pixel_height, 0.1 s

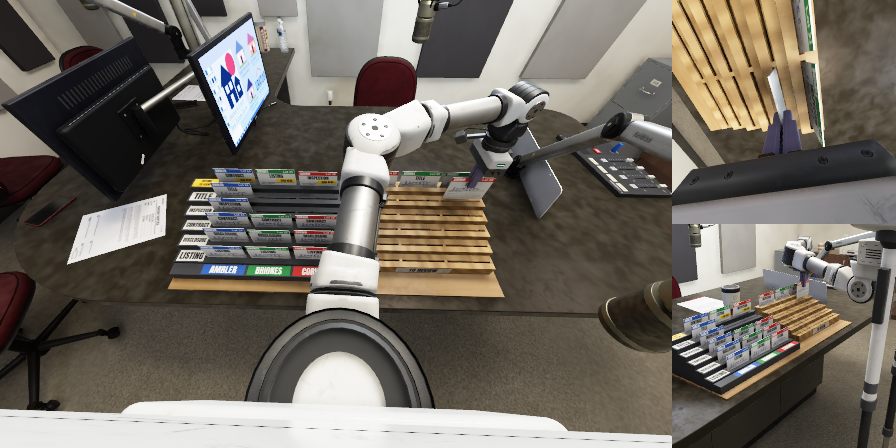R 392 441 490, 0 100 1, 3 -1 100, 1. Base. Head 2 52. Camera 633, 0 79 61, 100 0 0

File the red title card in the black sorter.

R469171231500500500499 B500500500
